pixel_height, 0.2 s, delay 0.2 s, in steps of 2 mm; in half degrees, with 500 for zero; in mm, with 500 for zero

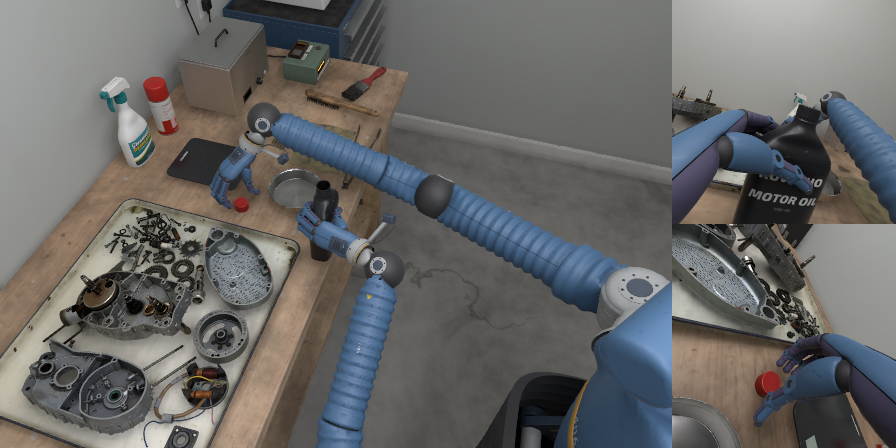R -254 1061 977, 0 100 0, -85 0 -53, 69, tips 15 -1 143, 23 83 142, 6 83 142, -10 83 137. L -24 961 840, -18 34 92, 95 29 8, 56, tips 16 -7 146, 23 -79 142, 5 -78 142, -10 -77 138. Camera 1978, 0 77 64, 100 0 0

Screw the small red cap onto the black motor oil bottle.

R242200450500500500487t500505501i500492500m500492500r500492500 L324210508500500500485t500450496i497533490m500518495r500509499
